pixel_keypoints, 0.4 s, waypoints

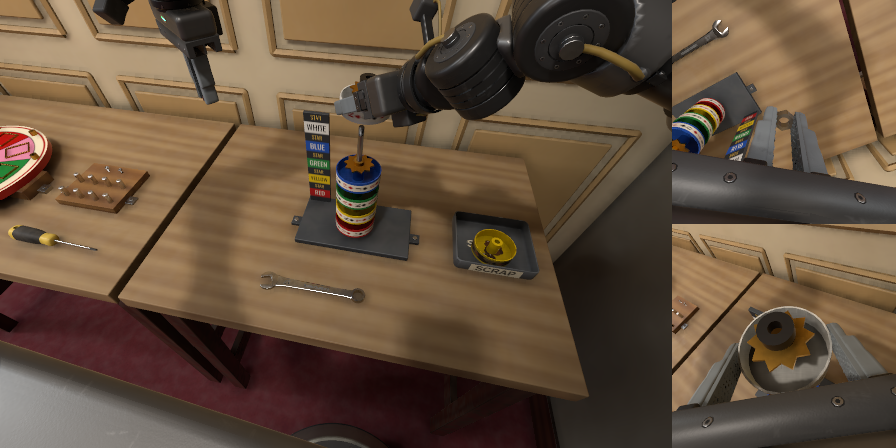R 49 -196 498, -43 -20 88, 87 -36 34, 83. L -207 -211 501, 0 64 77, -62 -60 50, 16. Base. Head 15 50. Camera 567, 0 -64 -77

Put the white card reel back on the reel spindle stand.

R572312483499345496552321488 L342170500368298492373306508 B500500500
